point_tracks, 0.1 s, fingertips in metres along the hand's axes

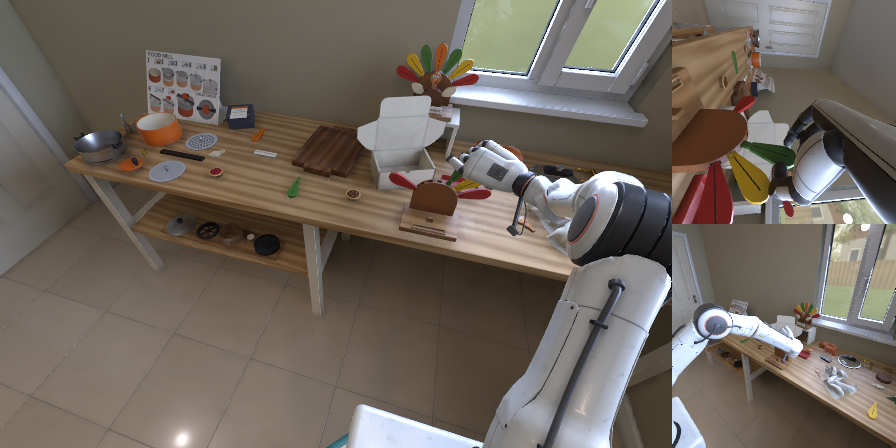R 392 -178 934, 3 -34 94, -90 -42 -12, 20, tips 24 37 155, 24 92 157, 9 64 89, -15 61 79, -31 59 72. Base. Camera 1599, 0 -69 -72
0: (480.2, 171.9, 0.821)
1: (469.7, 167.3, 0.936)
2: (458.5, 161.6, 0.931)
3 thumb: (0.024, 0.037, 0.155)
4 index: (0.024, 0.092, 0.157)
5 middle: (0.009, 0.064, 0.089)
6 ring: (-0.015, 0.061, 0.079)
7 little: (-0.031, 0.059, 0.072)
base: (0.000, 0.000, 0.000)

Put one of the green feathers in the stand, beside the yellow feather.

0: (477.3, 173.4, 0.827)
1: (465.6, 168.0, 0.941)
2: (458.7, 164.4, 0.939)
3 thumb: (0.025, 0.053, 0.149)
4 index: (0.026, 0.078, 0.151)
5 middle: (0.009, 0.063, 0.089)
7 little: (-0.030, 0.059, 0.072)
